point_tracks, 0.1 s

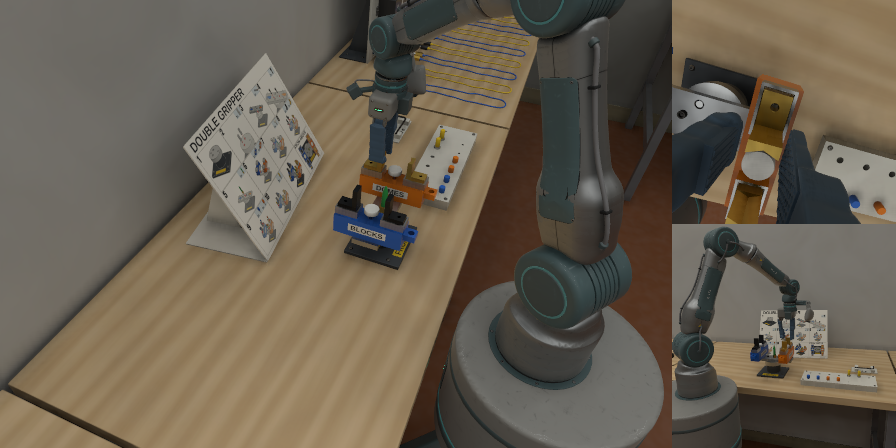R 103 -162 1152, -3 74 67, 40 -61 69, 31. Base. Camera 1695, 3 -74 -67
0: (388.0, 97.2, 1.071)
1: (378.8, 153.8, 1.134)
2: (386.9, 141.5, 1.169)
base: (0.000, 0.000, 0.000)

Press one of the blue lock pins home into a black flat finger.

0: (393.1, 81.2, 1.050)
1: (383.7, 139.6, 1.113)
2: (390.1, 127.2, 1.149)
